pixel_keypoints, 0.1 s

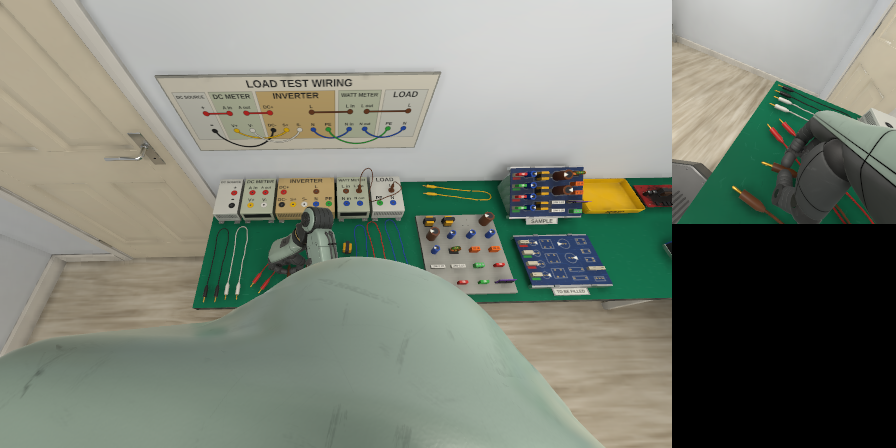R -154 161 879, 9 69 72, -99 0 12, 0, tips 22 45 128, 25 68 131, 8 55 74, -14 51 67. Base. Head 15 61. Camera 888, 0 -48 -88

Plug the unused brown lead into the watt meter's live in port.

R446527471461557482452555486t503516491i503483489m500500500r500500500 B500500500 E501500
